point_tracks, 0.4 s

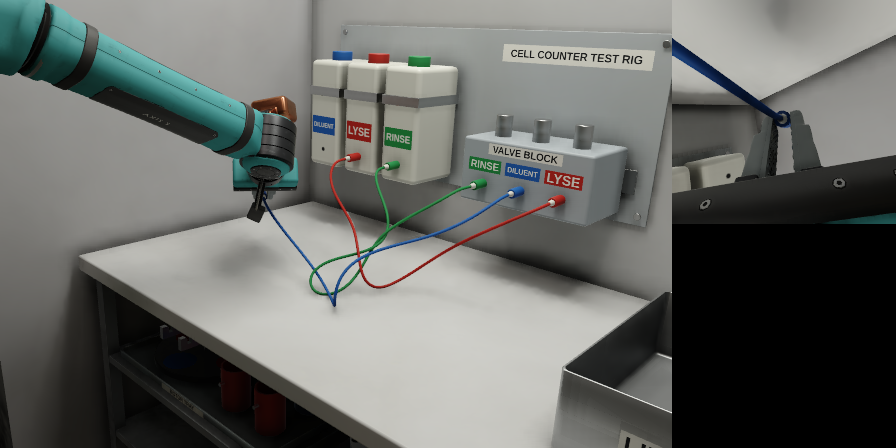R -138 -59 1215, -14 28 95, -99 2 -15, 14. Camera 421, 3 -95 -30
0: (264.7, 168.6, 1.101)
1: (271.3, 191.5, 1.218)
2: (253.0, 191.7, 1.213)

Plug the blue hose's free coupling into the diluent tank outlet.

0: (248.4, 152.4, 1.124)
1: (271.5, 177.3, 1.236)
2: (261.5, 176.5, 1.239)
